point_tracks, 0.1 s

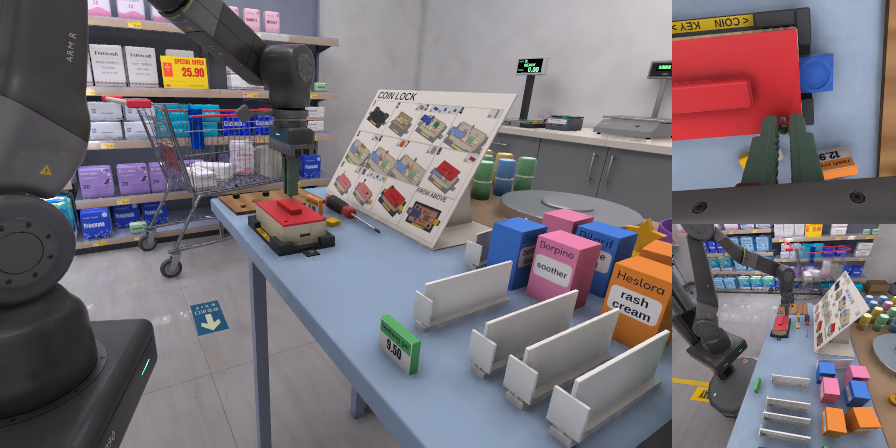R -90 -71 771, -3 94 33, -48 -30 82, 8. Base. Camera 266, 3 -94 -33
0: (289.1, 125.5, 0.731)
1: (292.5, 189.1, 0.759)
2: (287.0, 185.9, 0.782)
base: (0.000, 0.000, 0.000)

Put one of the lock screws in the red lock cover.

0: (288.8, 128.0, 0.732)
1: (291.4, 190.9, 0.764)
2: (287.6, 188.5, 0.780)
